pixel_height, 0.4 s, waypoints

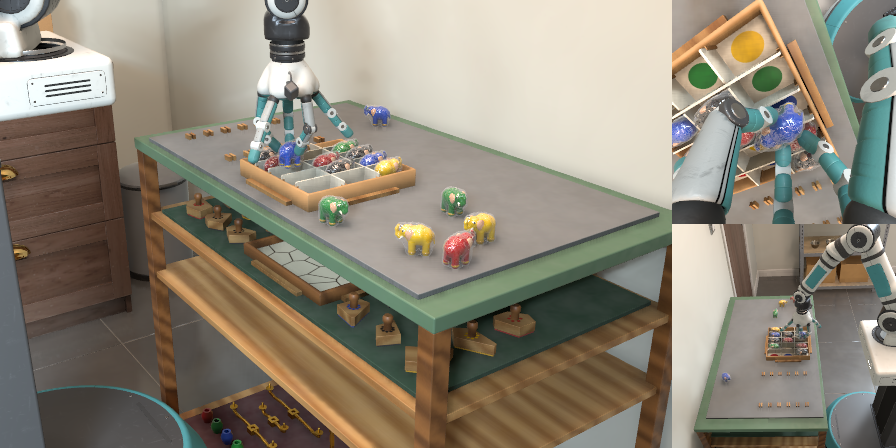R -82 430 1410, 0 100 0, -67 0 74, 30, tips 0 -23 147, 104 -33 137, 13 19 147, -14 18 147, -106 -35 136. Base. Camera 522, 0 38 92, 100 0 0

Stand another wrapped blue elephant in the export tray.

R288159062500499500485t500504498i500499499m500498499r501496499l499500499 B500499500
